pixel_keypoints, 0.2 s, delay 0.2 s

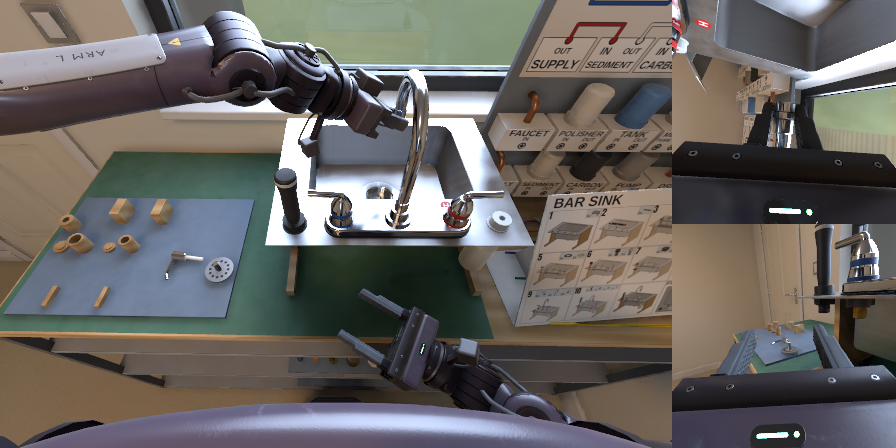R 33 148 466, -86 -49 12, 47 -71 53, 66. L 104 -185 508, 77 1 64, -44 -72 54, 24. Base. Head 0 53. Camera 646, 0 -60 -80

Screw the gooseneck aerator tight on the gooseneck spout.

R586695500507671500530602500 L512320479547332503570355492 B500500500
